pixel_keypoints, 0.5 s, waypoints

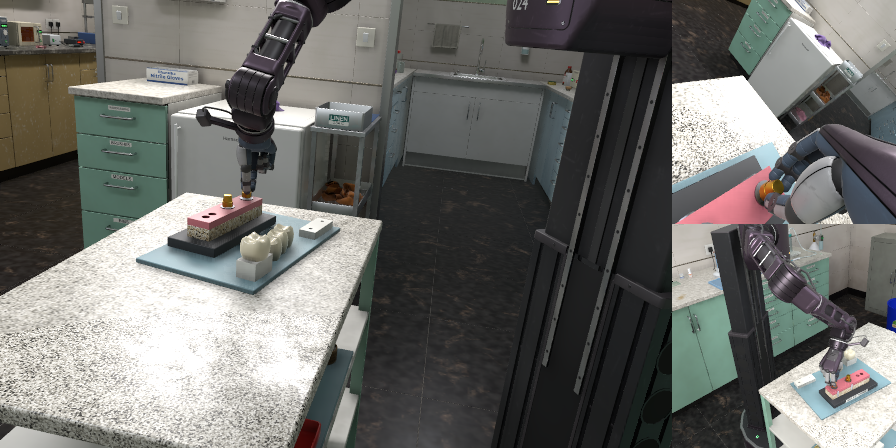R -159 -68 1012, -8 95 31, -4 -31 95, 9, tips 13 28 104, 20 49 105, 5 48 105, -9 36 47, -18 35 43. Base. Camera 360, 8 -94 -32

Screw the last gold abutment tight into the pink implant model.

R412344499417446501404440497t500497500i500504500m500504500r500500500l500500500 B500500500
